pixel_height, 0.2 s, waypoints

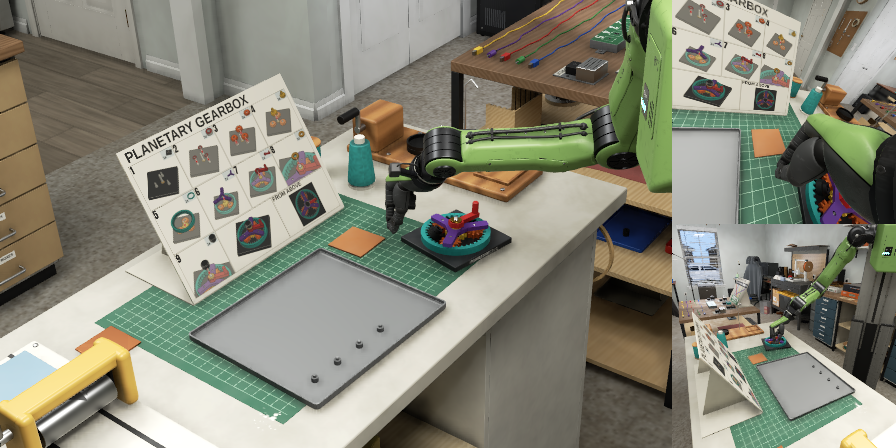R 46 974 1603, -22 97 -7, -28 0 96, 0, tips 15 41 124, 16 52 126, 7 44 68, -10 42 60. Base. Camera 1060, -3 52 86, 100 6 0

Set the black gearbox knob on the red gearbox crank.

R399220085501506497500t500501499i501500500m500500500r500500501 B500500500
